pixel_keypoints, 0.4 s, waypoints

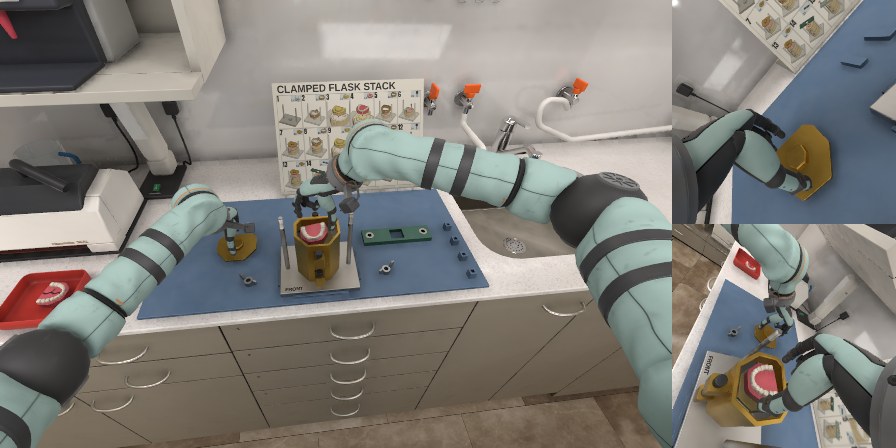R -41 -10 614, -2 71 70, -89 -33 31, 39, tips 13 4 105, 13 75 106, 5 37 62. L -236 34 738, -1 72 70, 12 69 -71, 42, tips 13 -2 105, 13 -77 106, 5 -36 62. Camera 582, 1 -72 -69

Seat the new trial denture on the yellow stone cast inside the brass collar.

R478414498490498500467485497t500503500i500496500m500500500 L387461500396536497400505504t500501500i500500500m500500500
